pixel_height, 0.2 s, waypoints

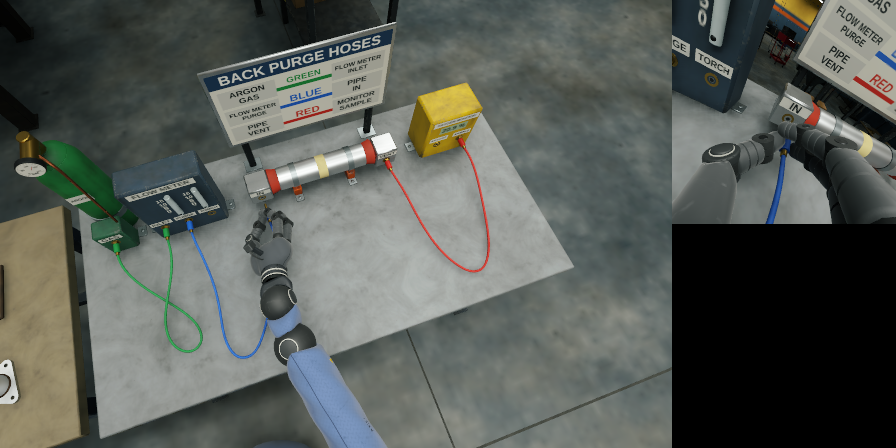R -191 922 400, -23 35 91, 83 -43 37, 0, tips 0 -10 175, 15 1 174, -15 17 179. Base. Camera 992, -1 92 38, 100 1 0

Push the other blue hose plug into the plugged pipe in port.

R264215071499499499500t500509495i500498499m500483493 B500500500
